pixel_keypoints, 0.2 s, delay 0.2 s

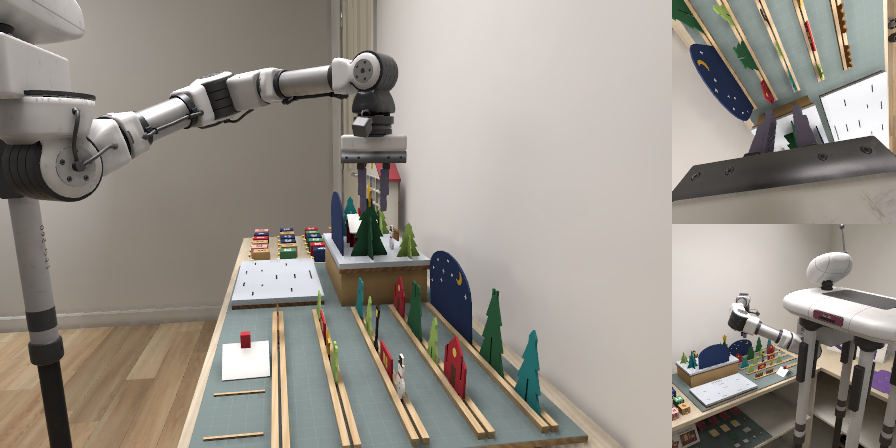R 66 -35 823, 1 98 18, -100 0 7, 24. Base. Camera 334, -1 -98 -17

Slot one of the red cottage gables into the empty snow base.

R561415529572514533549515522
